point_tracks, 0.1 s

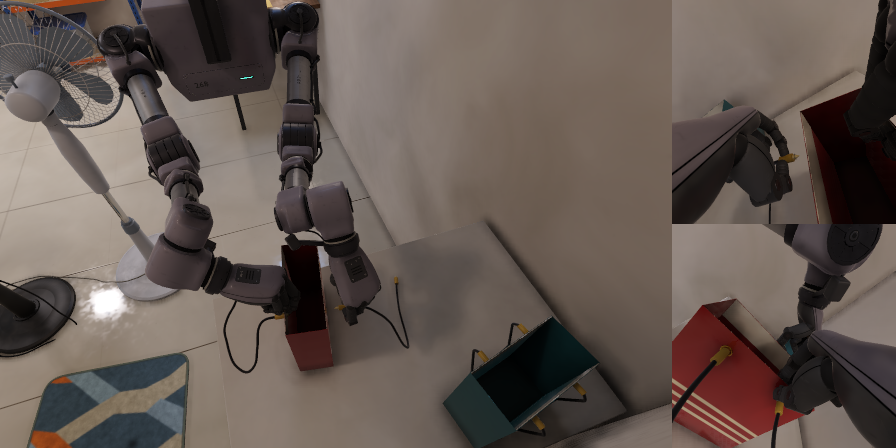R -96 156 700, 36 71 61, 93 -31 -19, 0, tips 14 37 124, 21 48 125, 5 50 124, -12 43 56, -28 40 51. L 21 168 715, -2 63 78, -45 -70 56, 0, tips 14 -37 107, 21 -54 110, 5 -45 63, -12 -43 55, -28 -40 51. Base. Camera 1615, -2 -62 -78
0: (254.3, 264.2, 0.627)
1: (280.6, 305.2, 0.702)
2: (289.9, 302.4, 0.698)
3: (0.014, 0.037, 0.124)
4: (0.021, 0.048, 0.125)
5: (0.005, 0.050, 0.124)
6: (-0.012, 0.043, 0.056)
7: (-0.028, 0.040, 0.051)
10: (348.6, 276.8, 0.622)
11: (343.5, 303.7, 0.721)
12: (348.2, 312.1, 0.709)
13: (0.014, -0.037, 0.107)
14: (0.021, -0.054, 0.110)
15: (0.005, -0.045, 0.063)
16: (-0.012, -0.043, 0.055)
17: (-0.028, -0.040, 0.051)
base: (0.000, 0.000, 0.000)

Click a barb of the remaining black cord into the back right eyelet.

0: (256.6, 264.2, 0.629)
1: (282.9, 304.9, 0.704)
2: (292.4, 302.0, 0.700)
3: (0.020, 0.072, 0.106)
4: (0.020, 0.033, 0.117)
5: (0.005, 0.036, 0.116)
6: (-0.012, 0.042, 0.056)
10: (345.6, 277.5, 0.622)
11: (340.8, 304.2, 0.721)
12: (345.4, 312.6, 0.710)
13: (0.021, -0.055, 0.098)
14: (0.020, -0.035, 0.095)
17: (-0.028, -0.041, 0.051)
